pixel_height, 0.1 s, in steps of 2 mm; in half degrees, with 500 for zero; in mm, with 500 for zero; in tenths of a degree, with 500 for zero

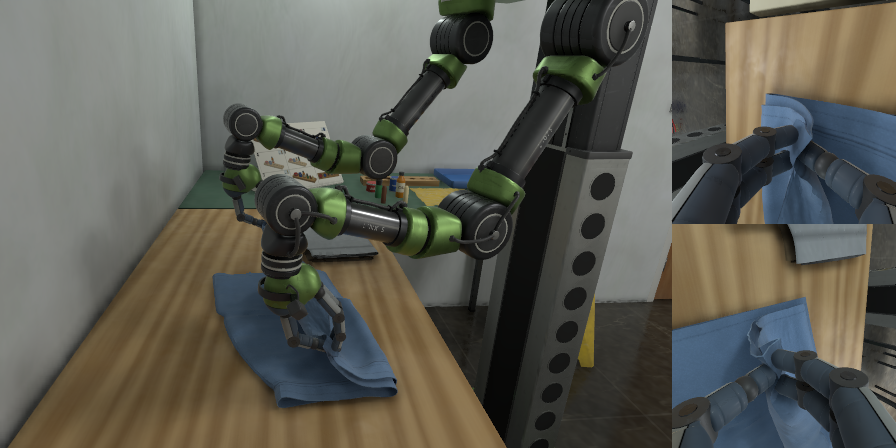R -148 353 1001, 50 86 5, 86 -51 11, 0, tips 0 -14 143, 12 -1 145, -12 -1 145. L 14 407 606, 60 80 6, -79 60 -11, 0, tips 0 18 143, 12 3 145, -12 2 145. Base. Camera 1312, 1 33 94, 100 -4 0

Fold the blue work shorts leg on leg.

R257228469499499501500t500517491i500486492m500486492 L327343448500500499500t500481492i500515491m500515491 B500500500
